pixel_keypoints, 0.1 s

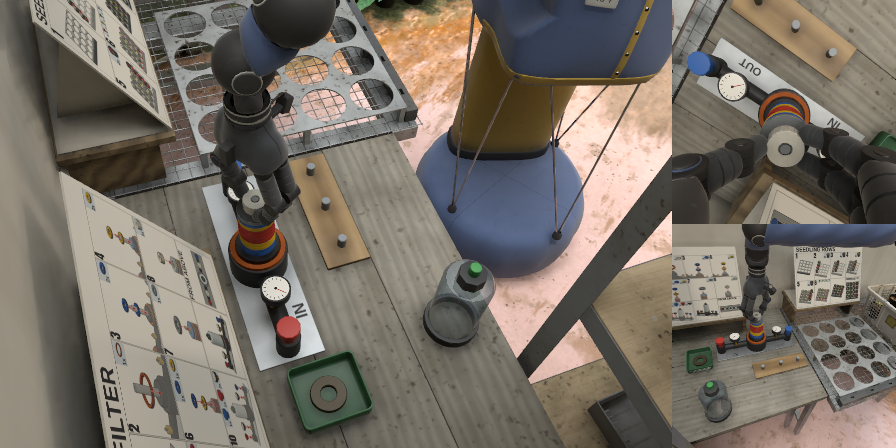R -123 -40 970, -6 56 82, 77 55 -32, 28, tips 0 -27 176, 15 24 177, -15 24 177. Base. Camera 981, 7 -56 -82

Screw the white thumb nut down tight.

R415380500414446501422471500t500514496i500491497m500492498 B500500500
